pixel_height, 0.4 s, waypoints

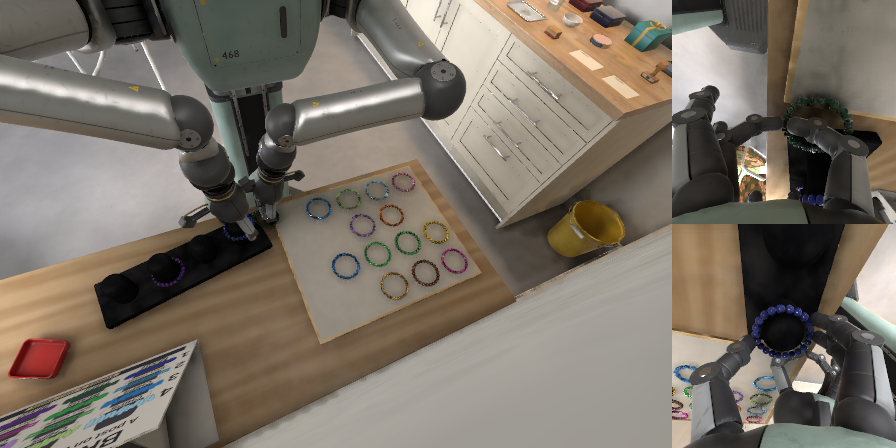R -165 631 355, 5 100 9, -70 -3 71, 65, tips 0 -42 145, 23 38 147, 0 41 147, -23 81 144. L -135 698 441, -26 97 -1, 43 11 -89, 3, tips 0 13 128, 23 -78 145, 0 -8 131, -23 -78 145. Base. Camera 713, 8 86 50, 100 -9 0

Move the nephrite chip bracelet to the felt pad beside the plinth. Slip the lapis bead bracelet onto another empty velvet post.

R242230043500500500485t500511499i500492499m500491499r500500500 L260208013500500500507t500505500i500499500m500496500r500500500 B500500500
